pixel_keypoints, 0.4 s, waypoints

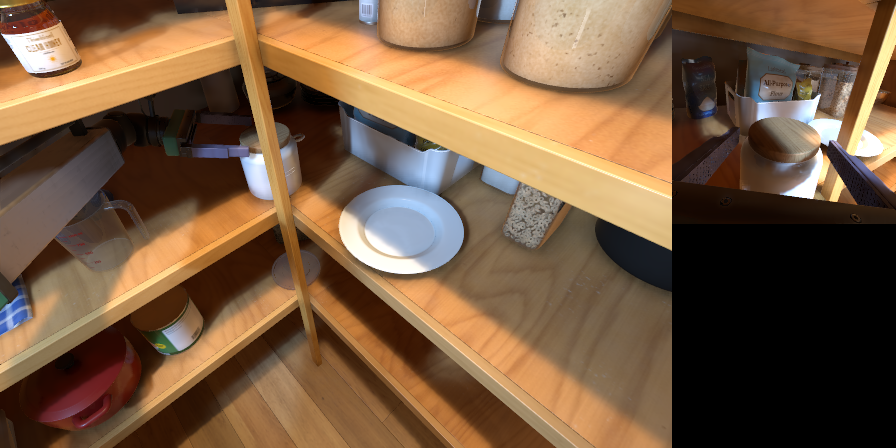R -214 -210 810, 98 0 19, 14 71 -69, 128. Camera 565, -6 -71 -71

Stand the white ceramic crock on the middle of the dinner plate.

R345376448395339460408397483
